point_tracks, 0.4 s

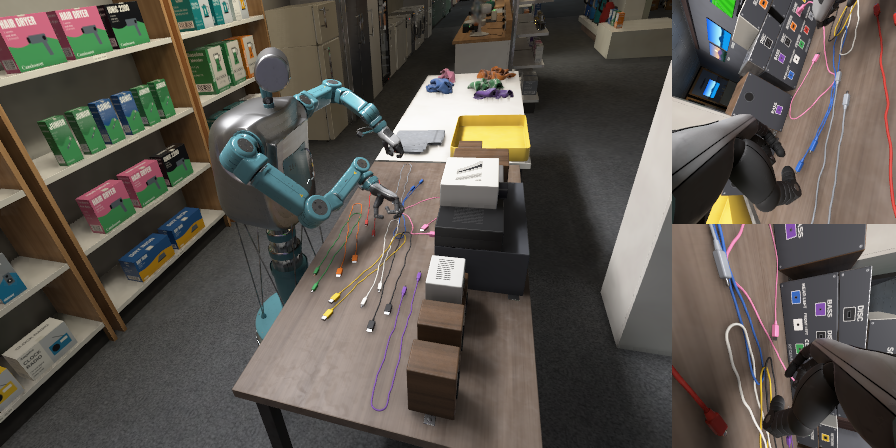R 193 -14 1445, 1 99 -12, 98 -3 -18, 19, tips 17 23 107, 17 72 108, 6 43 74. L 264 -295 1737, 32 69 65, -68 -31 66, 8, tips 17 -31 107, 18 -64 108, 6 -44 74. Base. Camera 830, -12 -84 -52
0: (386.7, 187.0, 1.459)
1: (382.2, 219.3, 1.448)
2: (393.0, 218.9, 1.441)
3: (0.017, 0.023, 0.107)
4: (0.017, 0.072, 0.108)
5: (0.006, 0.043, 0.074)
10: (388.6, 133.4, 1.659)
11: (392.3, 155.5, 1.747)
12: (397.3, 156.8, 1.728)
13: (0.017, -0.031, 0.107)
14: (0.018, -0.064, 0.108)
15: (0.006, -0.044, 0.074)
base: (0.000, 0.000, 0.000)

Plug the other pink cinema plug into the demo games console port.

0: (387.1, 187.1, 1.459)
1: (382.5, 219.3, 1.448)
2: (393.3, 219.0, 1.441)
5: (0.006, 0.043, 0.073)
10: (388.9, 133.5, 1.660)
11: (392.5, 155.6, 1.747)
12: (397.5, 156.9, 1.728)
13: (0.017, -0.030, 0.107)
15: (0.007, -0.043, 0.073)
base: (0.050, 0.039, 0.000)
